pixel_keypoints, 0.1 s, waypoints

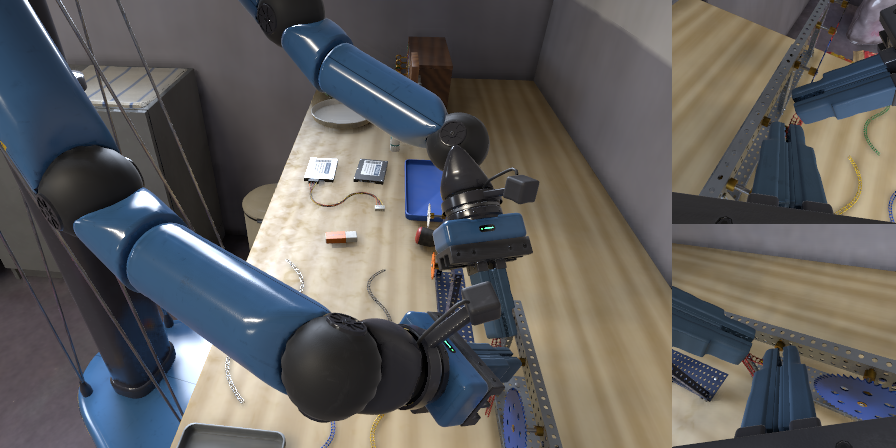R 172 146 480, 78 17 59, 43 54 -73, 3. L 183 114 515, 15 96 -25, -98 11 -14, 2. Base. Camera 566, -1 -80 -60

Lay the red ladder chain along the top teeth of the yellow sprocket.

R586712505654696508671725501 L638500504649655503672650504 B501500500
